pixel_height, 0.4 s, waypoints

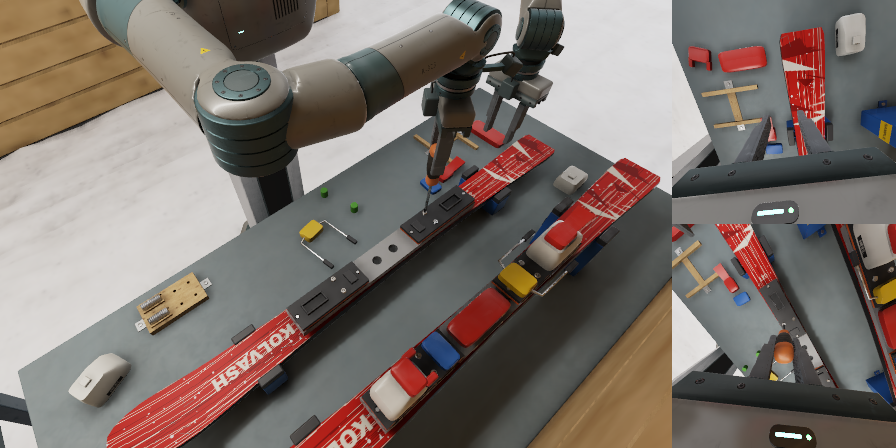R 174 536 526, 0 100 0, -1 0 -100, 29. L 385 657 744, 0 100 0, 62 0 -78, 50. Base. Camera 801, -3 81 58, 100 4 0

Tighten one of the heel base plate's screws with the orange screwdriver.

R435162261500535500471 L498131144 B500500500
